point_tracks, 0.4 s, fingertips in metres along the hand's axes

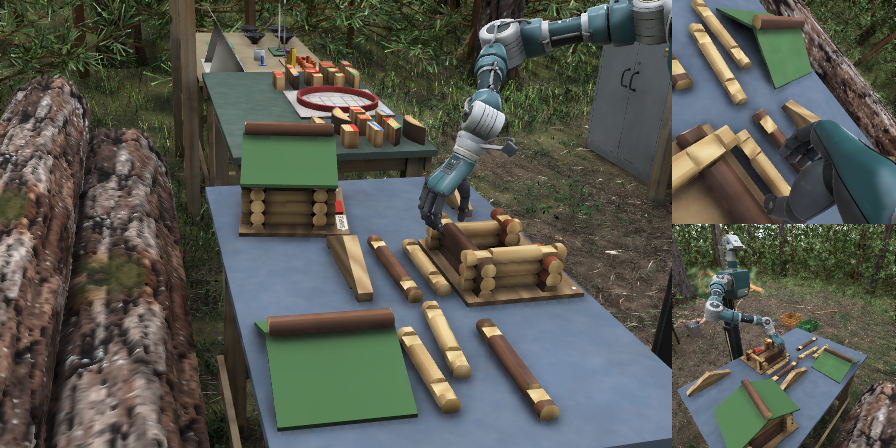R 245 -7 1651, 7 88 47, -84 31 -45, 49, tips 15 15 124, 21 78 126, 4 79 126, -12 79 121, -28 82 110. Base. Camera 789, 4 -91 -41
0: (448.6, 169.0, 1.595)
1: (460.8, 214.9, 1.667)
2: (436.1, 224.7, 1.636)
3 thumb: (0.015, 0.015, 0.124)
4 index: (0.021, 0.078, 0.126)
5 middle: (0.004, 0.079, 0.126)
6 ring: (-0.012, 0.079, 0.121)
7 little: (-0.028, 0.082, 0.110)
base: (0.000, 0.000, 0.000)

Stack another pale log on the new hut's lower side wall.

0: (428.1, 184.9, 1.625)
1: (445.4, 231.0, 1.687)
2: (416.7, 238.3, 1.672)
3 thumb: (0.015, 0.014, 0.124)
4 index: (0.021, 0.079, 0.126)
5 middle: (0.004, 0.078, 0.126)
